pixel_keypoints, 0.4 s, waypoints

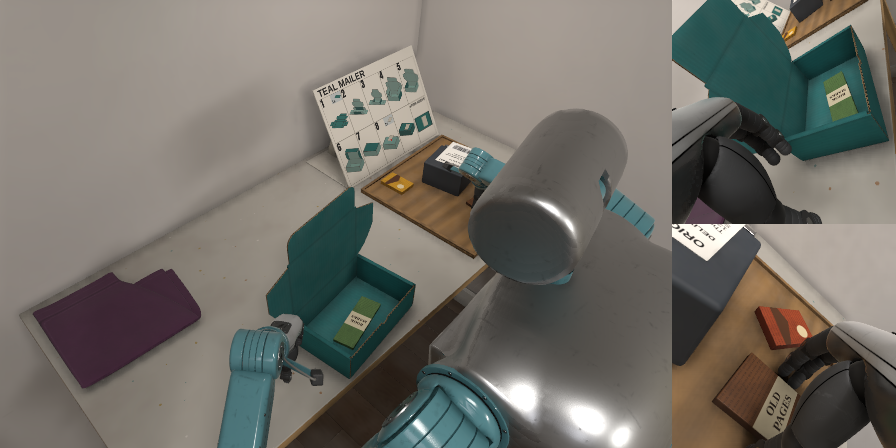R 418 -55 1507, 2 73 68, 77 -44 45, 69, tips 15 3 124, 21 89 126, 4 85 125. L -81 243 986, 1 68 73, -13 73 -67, 60, tips 15 -9 124, 21 -84 125, 4 -84 125. Base. Camera 1818, 0 -74 -67

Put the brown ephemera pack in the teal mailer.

R655418500640477504656462497t500507500i500494500m500492500 L450643500451725502459671498t500500500i500500500m500500500 B500500500
